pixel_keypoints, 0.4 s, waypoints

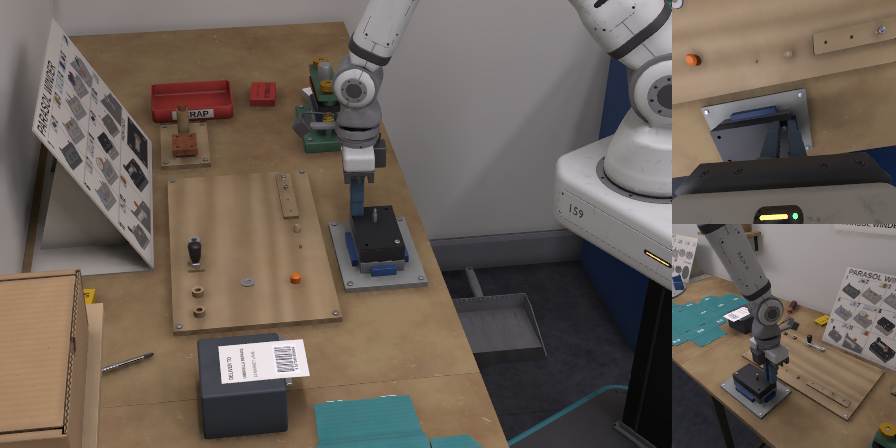R 34 -31 1820, 0 84 54, -5 -54 84, 10. Base. Camera 1020, 0 -84 -54

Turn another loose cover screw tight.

R520372500521480497519458503 B500500500
